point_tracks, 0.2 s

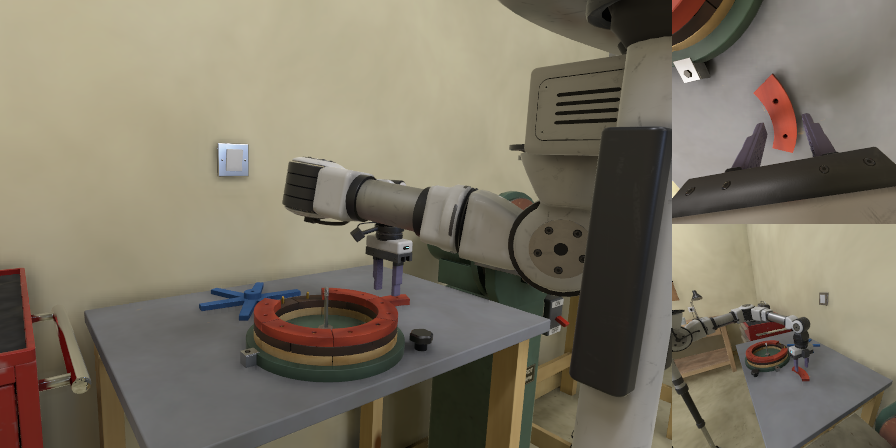R 121 151 1058, -2 99 15, -60 -13 79, 50. Base. Camera 351, 3 -99 -15
0: (387.9, 237.0, 1.040)
1: (396.3, 290.2, 1.030)
2: (375.9, 283.0, 1.085)
base: (0.000, 0.000, 0.000)

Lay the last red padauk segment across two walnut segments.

0: (388.0, 245.4, 1.042)
1: (396.3, 298.6, 1.033)
2: (375.9, 290.9, 1.088)
